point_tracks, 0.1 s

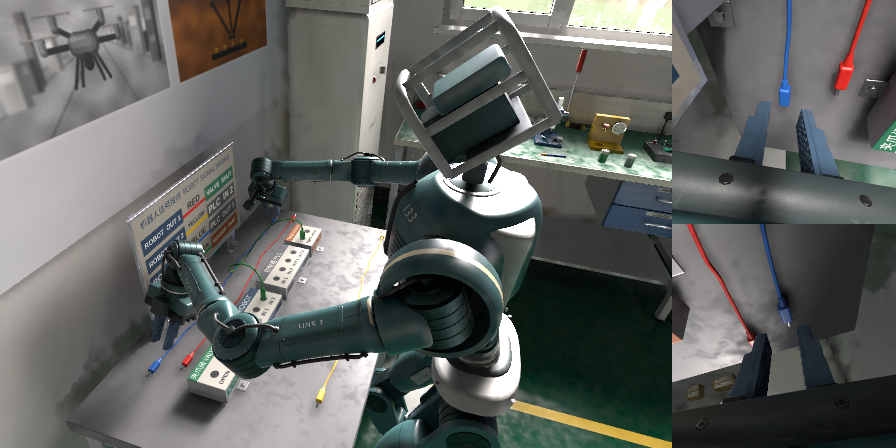R -211 -48 1425, 2 51 86, -94 -28 18, 26. L -385 257 957, -32 92 22, 86 38 -33, 26. Base. Camera 1624, 5 -83 -55
0: (265.4, 187.4, 1.321)
1: (277.5, 210.5, 1.420)
2: (264.7, 206.7, 1.429)
10: (174.4, 291.1, 0.930)
11: (168.9, 343.9, 0.949)
12: (153.9, 334.1, 0.965)
base: (0.000, 0.000, 0.000)

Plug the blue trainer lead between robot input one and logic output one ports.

0: (266.5, 194.8, 1.348)
1: (278.2, 216.8, 1.447)
2: (265.6, 213.2, 1.455)
10: (170.2, 303.8, 0.935)
11: (165.2, 356.2, 0.954)
12: (150.0, 346.5, 0.969)
